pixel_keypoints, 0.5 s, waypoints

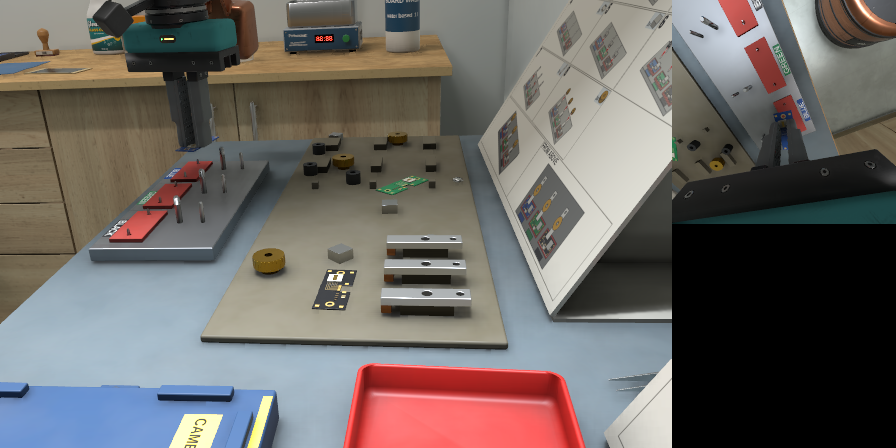R -158 -99 702, 6 92 39, -95 -7 30, 10. Camera 230, -5 -92 -38

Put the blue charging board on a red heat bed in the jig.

R337228505365393509342393500
